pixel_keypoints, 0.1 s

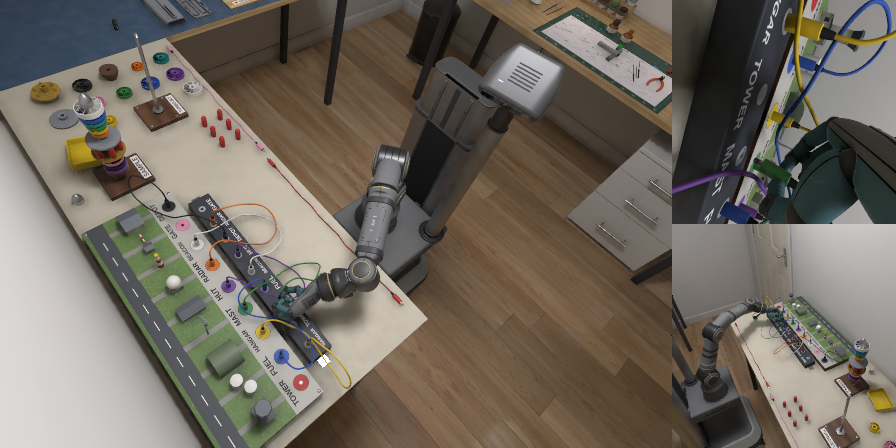R -140 172 970, -84 -12 53, -45 70 -55, 2, tips 16 28 90, 15 49 91, 6 38 54. Base. Camera 987, 13 -53 -84

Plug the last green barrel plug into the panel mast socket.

R480629501441606499437614504t500504498i500496498m500500500
